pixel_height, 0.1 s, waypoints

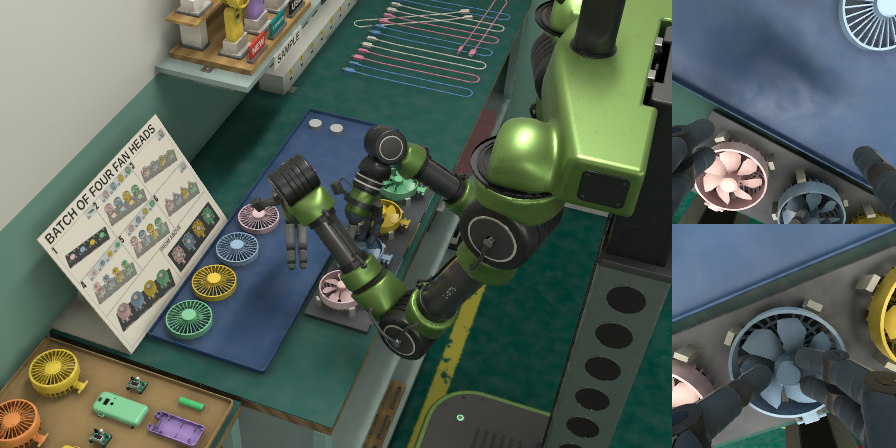R 56 1283 1329, -1 100 1, 61 0 79, 19, tips 0 -18 145, 12 17 146, -12 19 146. L -79 1227 1271, 0 100 -1, -6 1 100, 102, tips 0 61 145, 12 -59 147, -12 -59 147. Base. Camera 1348, 0 68 73, 100 0 0

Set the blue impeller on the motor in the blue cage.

R360239073499501499509t500495500i500504500m500503500 L296241121500500500501t500500500i500500500m500500500 B500500500
